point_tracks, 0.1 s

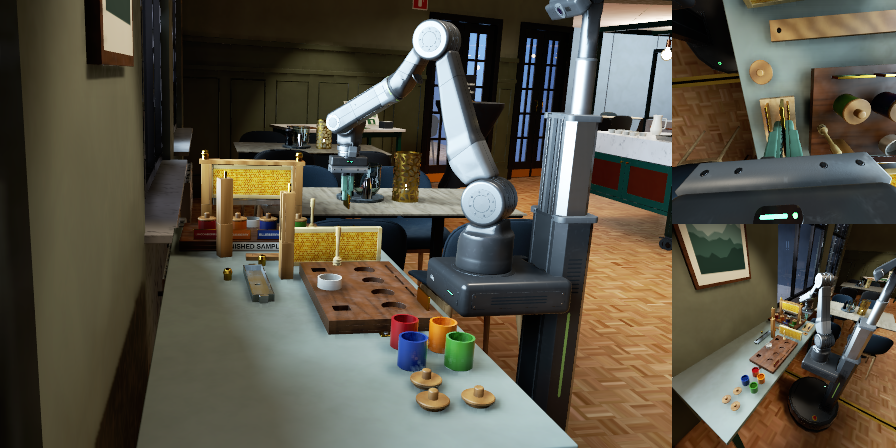R 33 -84 2011, -4 97 22, -98 0 -20, 4. Base. Camera 503, 4 -98 -22
0: (347.7, 155.2, 1.985)
1: (349.7, 195.0, 2.013)
2: (341.9, 194.9, 2.009)
base: (0.000, 0.000, 0.000)

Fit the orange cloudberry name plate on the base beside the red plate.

0: (353.1, 156.1, 1.929)
1: (354.6, 197.1, 1.957)
2: (347.9, 197.0, 1.953)
